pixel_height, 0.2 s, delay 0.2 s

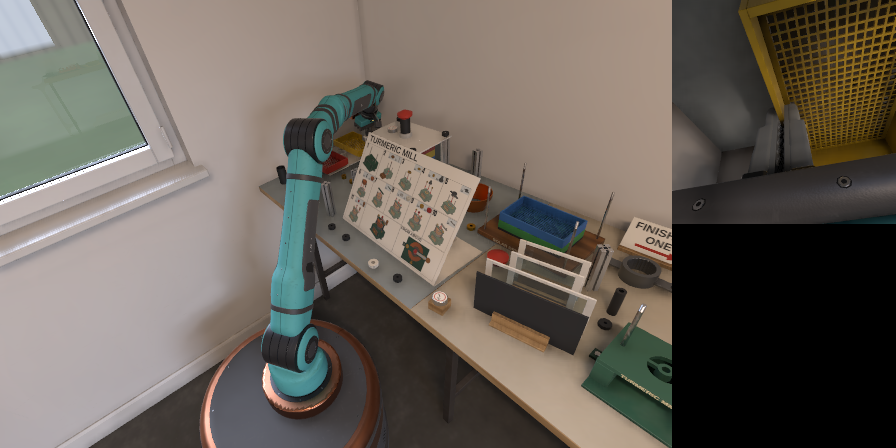R 23 704 1529, -19 94 28, -81 0 -58, 3. Base. Camera 754, -9 60 79, 99 15 0

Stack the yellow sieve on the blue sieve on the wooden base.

R362119133500500500501 B500500500
